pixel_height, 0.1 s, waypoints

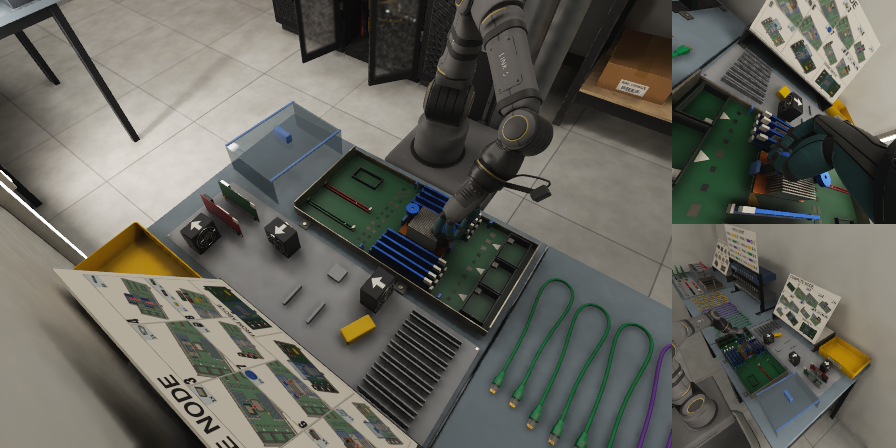R 190 611 404, 0 100 0, -89 0 -46, 0, tips 22 37 100, 20 44 103, 6 55 106. Base. Camera 684, -4 81 58, 100 5 0

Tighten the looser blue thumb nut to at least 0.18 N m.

R448230072501513500499t493504498i497496498m498490497 B500500499
